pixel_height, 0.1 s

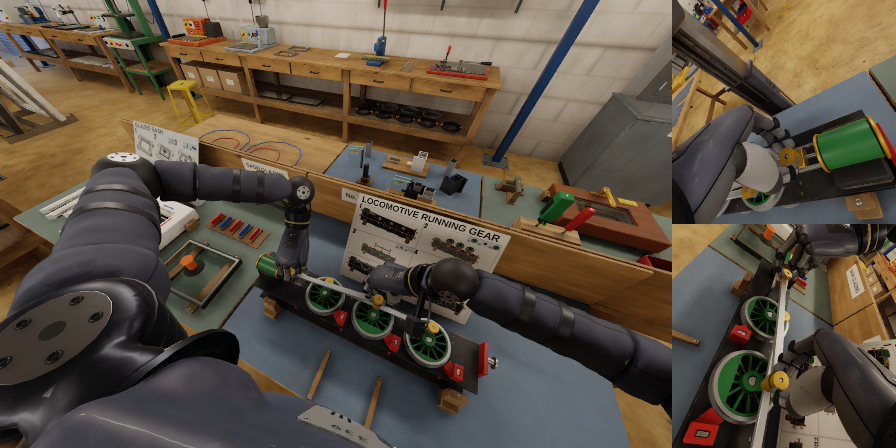R 107 539 235, 0 100 0, -80 0 60, 17, tips 14 30 124, 24 63 125, 6 63 125, -10 43 56, -22 42 51. L -121 539 317, 1 100 0, 21 0 98, 17, tips 16 -30 124, 24 -63 125, 6 -62 125, -10 -43 56, -22 -42 51. Base. Camera 720, 0 74 67, 100 0 0

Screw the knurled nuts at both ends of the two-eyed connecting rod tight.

R378298181500546500485t504512497i499495498m499495498r500500500l500500501 L290269180501545501485t499487497i499505498m500505498r500500500l501500501 B500500500
